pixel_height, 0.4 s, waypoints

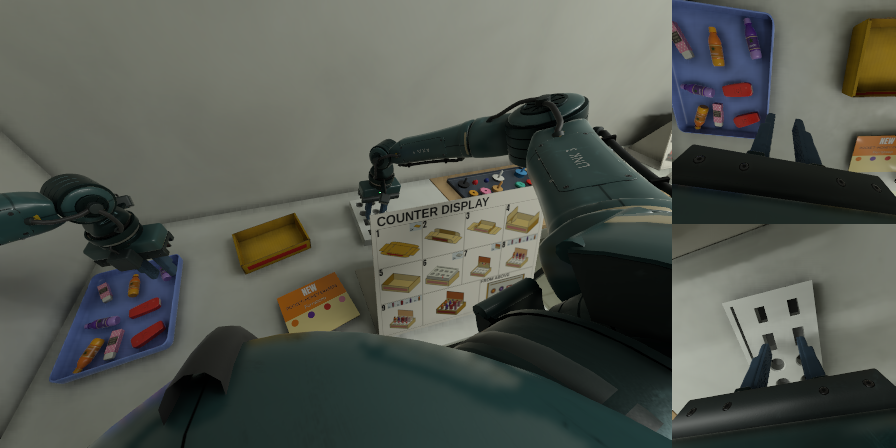R 125 503 511, 1 100 -1, -98 0 -21, 36. L -375 424 255, -1 100 2, 97 0 23, 26. Base. Head -24 47. Camera 566, 0 73 68, 100 0 0

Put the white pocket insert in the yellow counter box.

R372220031500500500500 L161270143 B500500500 E501500
